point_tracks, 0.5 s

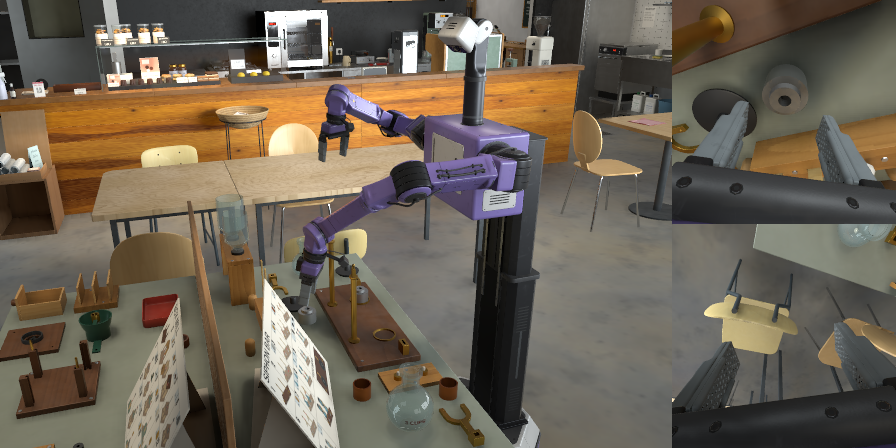R -12 -247 2117, -8 89 45, -72 26 -65, 94. L -85 212 1764, -17 90 40, -22 36 -90, 68. Base. Camera 917, -2 -93 -36
0: (334.5, 121.8, 2.062)
1: (343.0, 151.2, 2.154)
2: (320.1, 157.2, 2.080)
10: (312.7, 258.9, 1.715)
11: (302.4, 301.2, 1.724)
12: (310.3, 287.3, 1.803)
base: (0.000, 0.000, 0.000)

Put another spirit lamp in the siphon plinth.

0: (334.6, 121.8, 2.062)
1: (343.1, 151.1, 2.153)
2: (320.2, 157.1, 2.079)
10: (311.8, 260.4, 1.720)
11: (301.3, 302.5, 1.728)
12: (309.5, 288.8, 1.807)
